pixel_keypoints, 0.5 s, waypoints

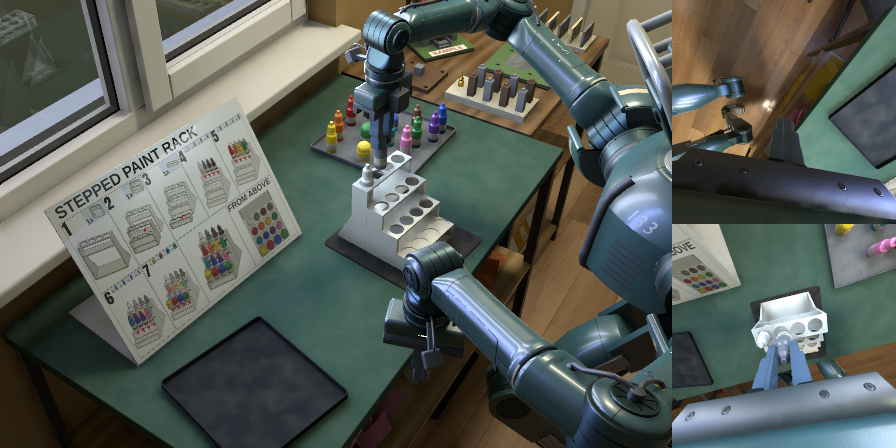R 81 -153 1353, 0 76 65, 64 -50 58, 17. L 124 215 1091, 0 75 66, -97 -17 19, 0. Base. Camera 1766, 0 -75 -66

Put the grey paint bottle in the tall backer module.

R545298505539388508545381501 L590636500 B500500500
